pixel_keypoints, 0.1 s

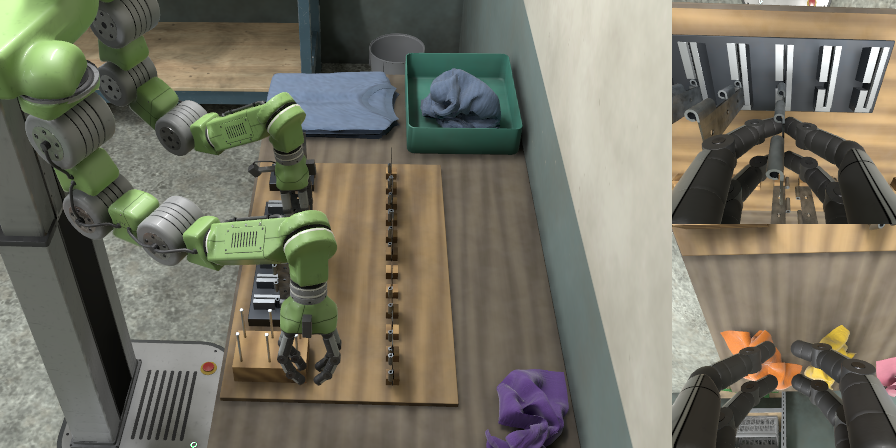R -44 246 1435, 0 88 47, 100 2 -4, 13, tips 18 -15 146, 18 14 147, -18 15 147, -18 -14 147. L -77 -28 1845, 12 73 67, 4 -68 73, 0, tips 18 5 146, 18 -7 146, -18 -5 146, -18 5 146. Base. Camera 1369, -2 -74 -68

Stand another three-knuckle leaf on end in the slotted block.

R472626500464715500481715500t500501500i500500500m500499500r500500500 L455414501464473502462485499t500485492i500522488m500522487r500478487 B500500500
